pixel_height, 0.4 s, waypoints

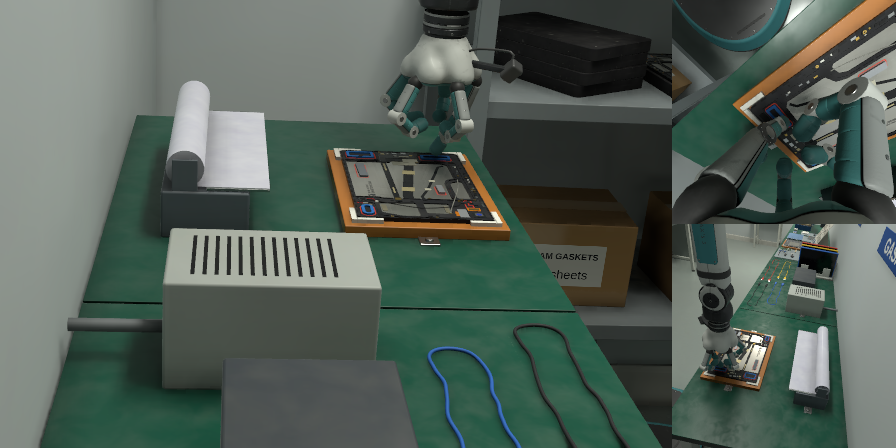R 159 446 1434, 0 100 0, -100 0 -8, 21, tips 0 -2 148, 26 -8 108, 16 22 108, -15 22 108, -26 -8 108. Base. Camera 488, 2 37 93, 100 -6 0

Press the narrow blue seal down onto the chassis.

R442147036500500500499t500502499i500500500m500500500r500500500l500500500
